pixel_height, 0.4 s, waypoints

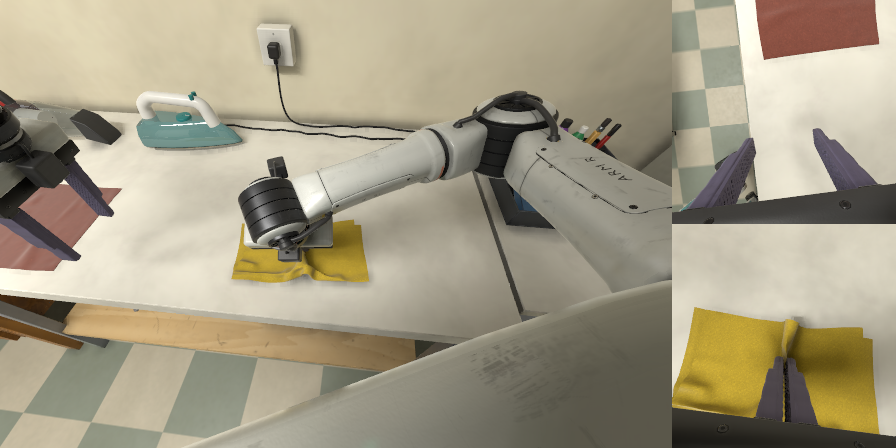R -71 449 293, -1 91 42, 100 0 2, 4. L -418 346 254, -14 99 1, 6 0 100, 80. Base. Head -17 52. Camera 467, 0 79 61, 100 0 0

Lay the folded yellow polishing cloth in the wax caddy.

R298227076500500500502 L085230120500500500500 B500500500 E499500
